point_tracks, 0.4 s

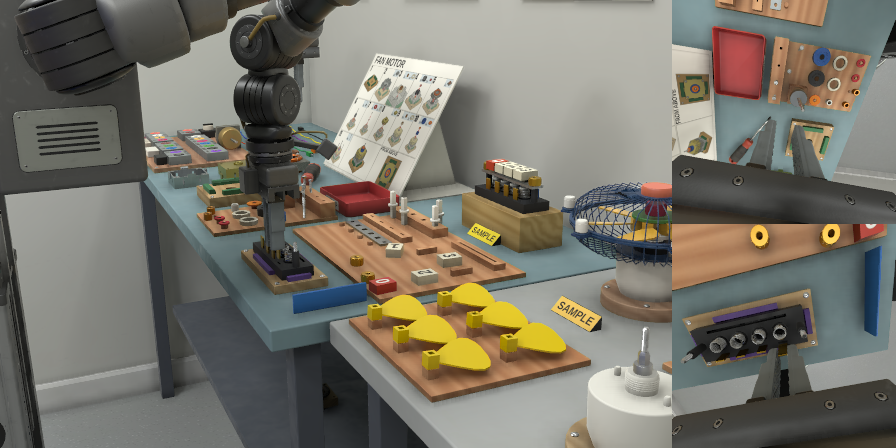R -90 23 1196, 3 96 28, 37 25 -89, 11. L -88 -248 1562, 3 96 29, -95 11 -28, 21. Base. Camera 1274, -3 -96 -28
0: (269.8, 159.4, 1.162)
1: (271.0, 235.9, 1.209)
2: (277.3, 241.4, 1.182)
10: (286.6, 32.2, 1.528)
11: (279.4, 96.3, 1.557)
12: (299.7, 94.8, 1.568)
base: (0.000, 0.000, 0.000)

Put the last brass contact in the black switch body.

0: (270.1, 164.5, 1.165)
1: (272.4, 241.6, 1.207)
2: (276.6, 245.3, 1.189)
10: (286.5, 32.2, 1.528)
11: (279.3, 96.3, 1.557)
12: (299.7, 94.8, 1.568)
